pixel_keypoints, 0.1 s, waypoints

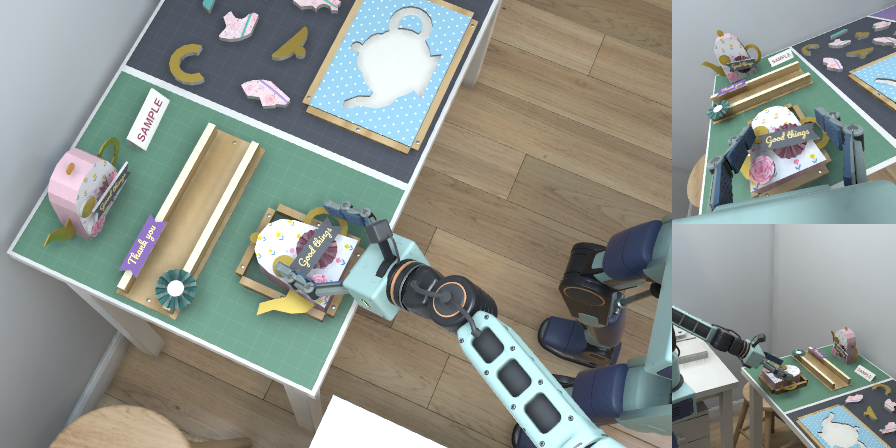R -36 24 1241, -67 -28 68, 59 -77 26, 103. Camera 1251, 0 -33 -94

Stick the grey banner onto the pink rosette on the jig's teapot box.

R542563483458578487509477488
